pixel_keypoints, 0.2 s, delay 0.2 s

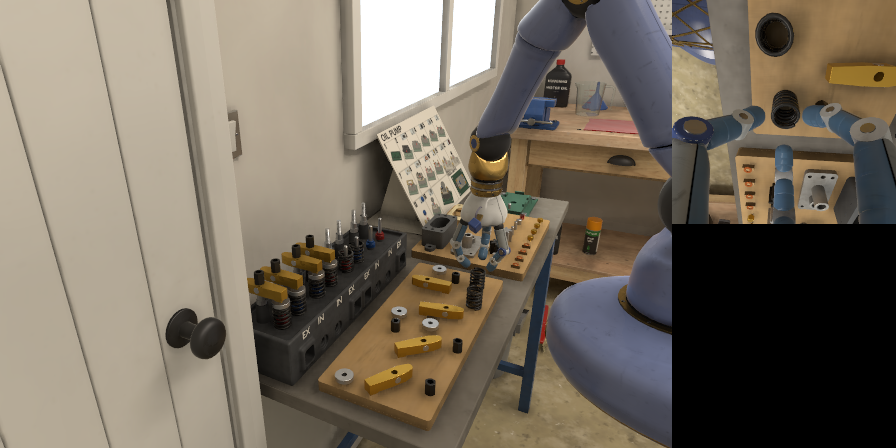R 298 74 1066, 4 91 41, -56 -32 76, 39, tips 0 -28 146, 24 14 146, -24 14 146. Base. Camera 594, -3 -92 -40

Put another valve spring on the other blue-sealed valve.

R645476503653564501629546505t500500500i500500500m500499500 B500500500
